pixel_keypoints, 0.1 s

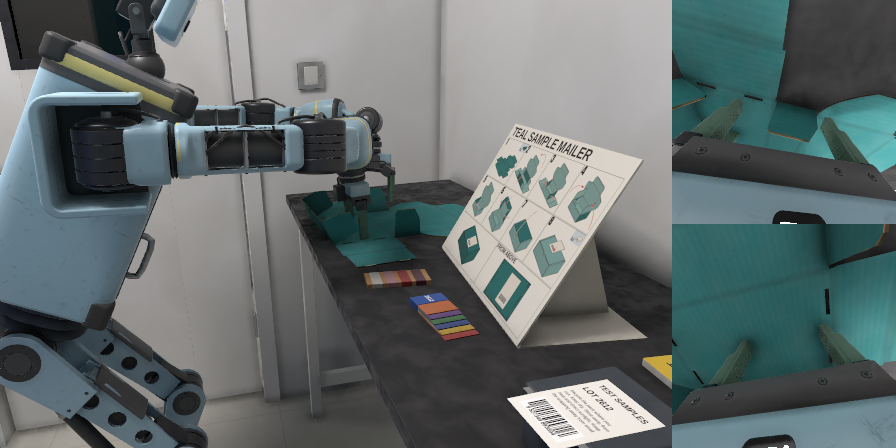R 51 10 1269, 10 94 31, 28 27 -92, 93. L 92 -71 1431, 2 100 7, 97 -3 26, 110. Base. Camera 1235, -5 -95 -30

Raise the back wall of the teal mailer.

R515439504513500505527521499 L532396501555461501510462501 B500500500
